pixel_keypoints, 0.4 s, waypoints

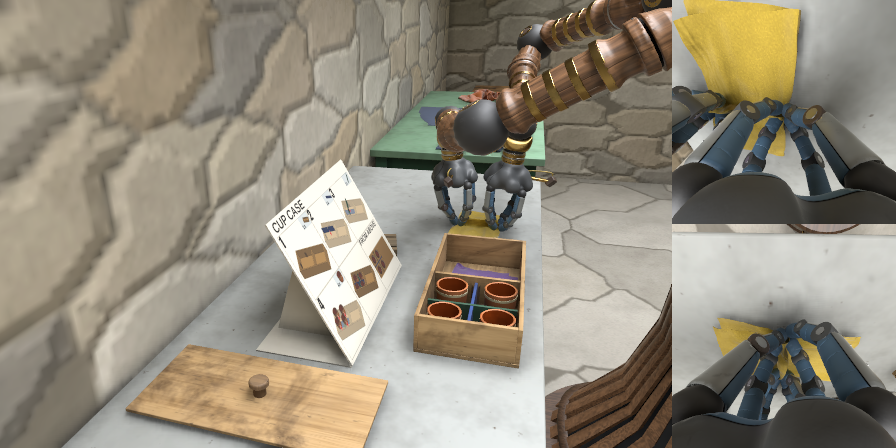R 456 -4 1572, -9 91 41, -89 12 -45, 2, tips 0 -6 181, 17 0 180, 1 16 181, -15 1 182. L 349 -16 1611, 14 93 33, -88 27 -38, 5, tips 0 8 180, 14 0 181, 0 -16 181, -13 0 180. Base. Camera 624, -3 -93 -38

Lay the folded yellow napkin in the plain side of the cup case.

R669438501661498500658498502t500529483i464500475m499462472r539499471 L616433501618493502622491499t500497499i492500499m500504498r511500501 B500500500
